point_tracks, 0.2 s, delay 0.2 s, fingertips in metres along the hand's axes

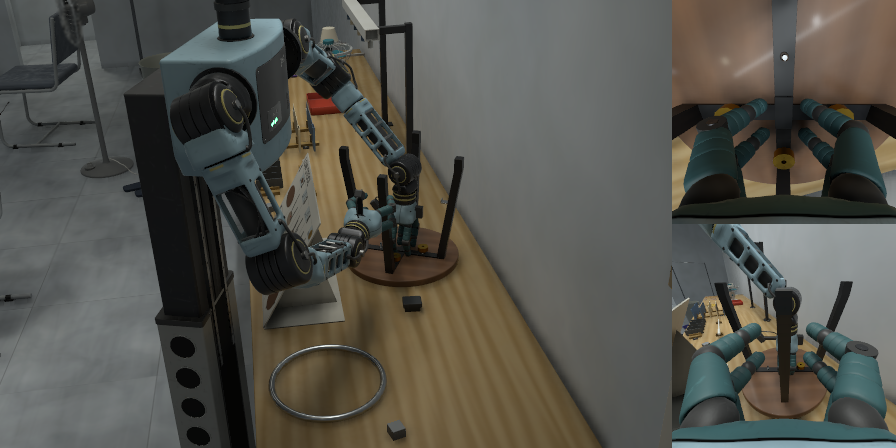R 94 -43 1772, 35 -44 82, 93 12 -34, 46, tips 19 -31 131, 19 31 131, -19 31 131, -19 -31 131. L 180 58 2028, 3 88 47, 36 -45 82, 34, tips 19 25 131, 19 -25 131, -19 -24 131, -19 25 131. Base. Camera 1025, -5 -89 -46
0: (358.7, 227.6, 1.673)
1: (362.3, 202.8, 1.783)
2: (389.3, 205.9, 1.761)
3 thumb: (0.019, -0.031, 0.131)
4 index: (0.019, 0.031, 0.131)
5 middle: (-0.019, 0.031, 0.131)
6 ring: (-0.019, -0.031, 0.131)
10: (403.4, 204.4, 1.971)
11: (405.8, 240.2, 2.049)
12: (400.0, 249.6, 2.006)
13 thumb: (0.019, 0.025, 0.131)
14 index: (0.019, -0.025, 0.131)
15 middle: (-0.019, -0.024, 0.131)
16 ring: (-0.019, 0.025, 0.131)
base: (0.000, 0.000, 0.000)

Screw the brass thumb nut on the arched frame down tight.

0: (359.2, 227.8, 1.672)
1: (362.7, 203.0, 1.782)
2: (389.8, 206.2, 1.760)
4 index: (0.019, 0.030, 0.131)
5 middle: (-0.019, 0.030, 0.132)
6 ring: (-0.019, -0.030, 0.132)
10: (418.5, 203.2, 1.953)
11: (417.2, 238.9, 2.034)
12: (411.8, 248.3, 1.990)
15 middle: (-0.019, -0.025, 0.131)
